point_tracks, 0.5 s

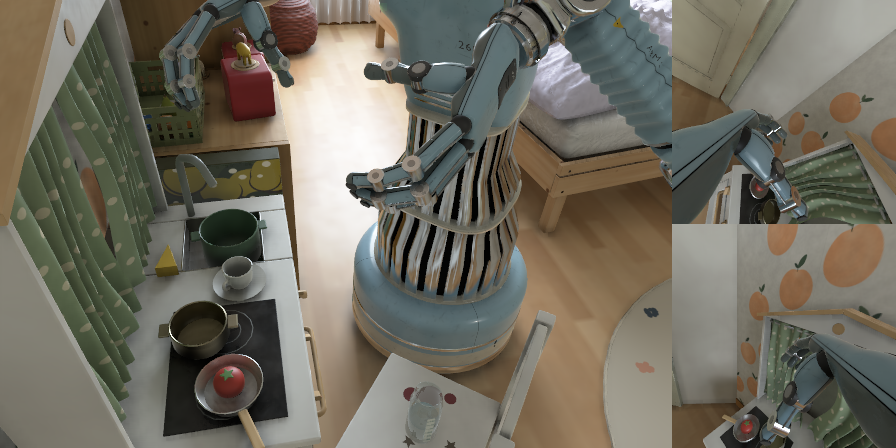R -120 -171 637, 25 94 22, -80 33 -51, 108, tips 16 23 126, 25 155 127, 7 155 127, -11 156 122, -28 156 103. L 35 -97 503, -95 0 31, 13 -91 39, 108, tips 16 -23 126, 25 -155 127, 6 -155 127, -11 -156 122, -28 -156 103. Camera 961, 0 -76 -65
0: (209.0, -16.1, 0.611)
1: (282.3, 75.5, 0.669)
2: (189.9, 95.4, 0.604)
3: (0.016, 0.023, 0.126)
4: (0.025, 0.155, 0.127)
5: (0.007, 0.155, 0.127)
6: (-0.011, 0.156, 0.122)
7: (-0.028, 0.156, 0.103)
10: (498.8, 116.6, 0.466)
11: (376.7, 71.9, 0.528)
12: (363.3, 181.8, 0.479)
13: (0.016, -0.023, 0.126)
14: (0.025, -0.155, 0.127)
15: (0.006, -0.155, 0.127)
16: (-0.011, -0.156, 0.122)
17: (-0.028, -0.156, 0.103)

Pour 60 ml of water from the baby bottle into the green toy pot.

0: (209.1, -16.3, 0.611)
1: (282.4, 75.3, 0.669)
2: (190.0, 95.2, 0.604)
10: (398.7, 158.3, 0.505)
11: (333.9, 83.0, 0.579)
12: (269.5, 168.8, 0.539)
